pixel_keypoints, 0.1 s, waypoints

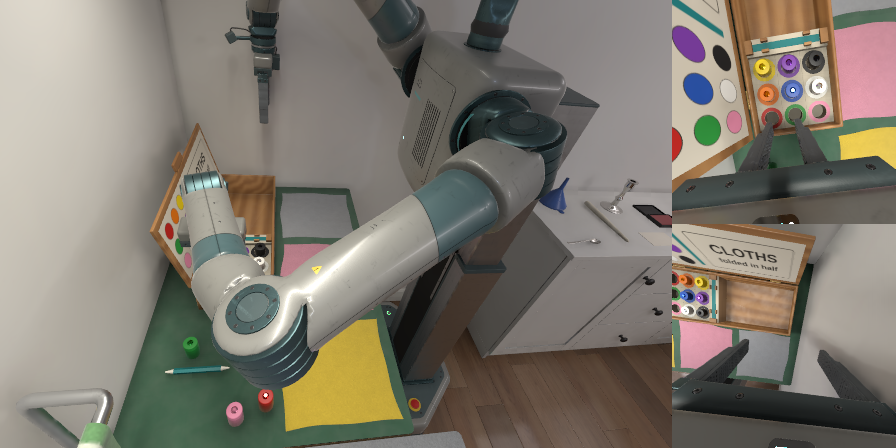R -219 -352 1017, -12 75 65, -13 -66 74, 128. L -277 108 801, -14 65 75, 98 1 17, 40. Camera 1546, 12 -75 -65

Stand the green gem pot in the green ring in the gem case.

R427267500428343500429315500 L350574397374618407347619406
